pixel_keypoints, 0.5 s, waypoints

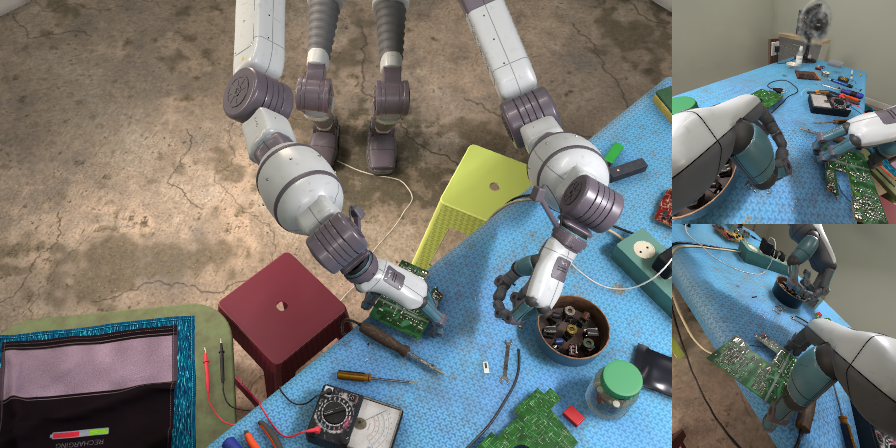R 127 174 1554, 4 58 82, 94 26 -23, 119, tips 21 -12 152, 30 128 154, 6 129 154. L 297 149 1485, -60 43 67, 2 -83 56, 0, tips 24 -47 133, 28 -66 135, 9 -54 85. Camera 1397, 0 -56 -83

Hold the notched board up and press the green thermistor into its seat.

R565583499534618498594645501t500506501i500493500m500490500 L708581500t500499499i500502499m500500501
